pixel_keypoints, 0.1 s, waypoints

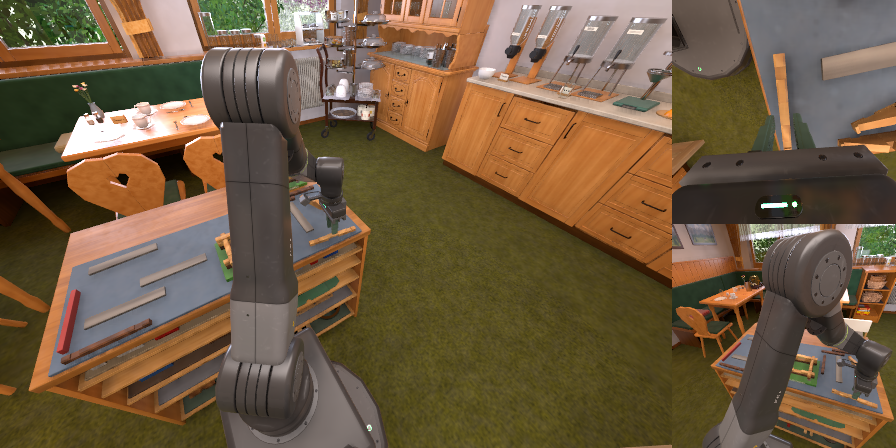R -13 12 817, 0 72 70, -43 -63 65, 26. Base. Camera 1402, 0 -72 -70

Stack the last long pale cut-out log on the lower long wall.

R495464504 B500500500
